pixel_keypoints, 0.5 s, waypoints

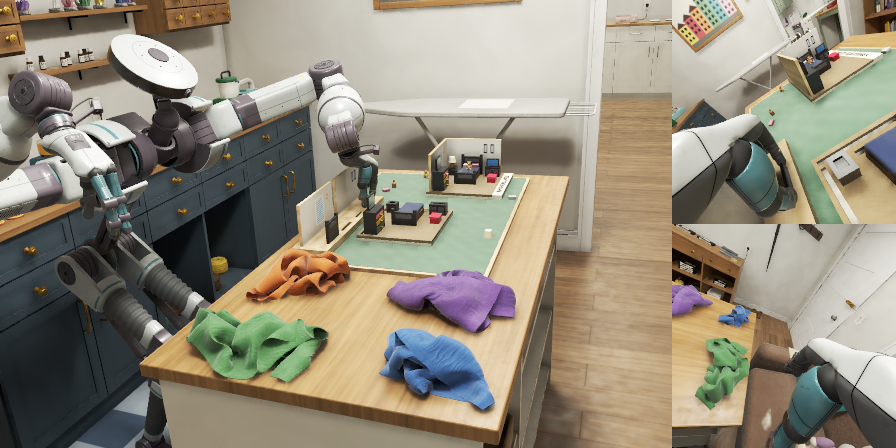R -427 -10 1207, 8 94 34, 68 20 -71, 119, tips 21 -14 152, 30 130 154, 6 130 155. L 99 -79 2009, 8 93 35, -37 36 -86, 22, tips 21 -28 153, 22 -87 155, 9 -54 92. Base. Camera 670, -7 -94 -34

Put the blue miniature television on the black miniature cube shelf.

R255396500t500500500m500500500 L529389493531447496534444489t501486497i502514497m500501493 B500500500
